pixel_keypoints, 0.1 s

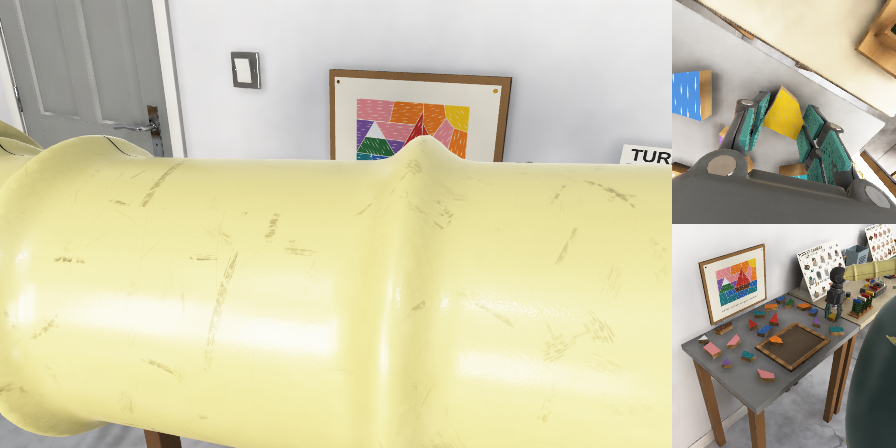R 217 186 662, 1 93 37, -34 36 -87, 47. Base. Camera 455, -1 -93 -38

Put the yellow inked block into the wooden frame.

R672590500663688497661730504 B500500500
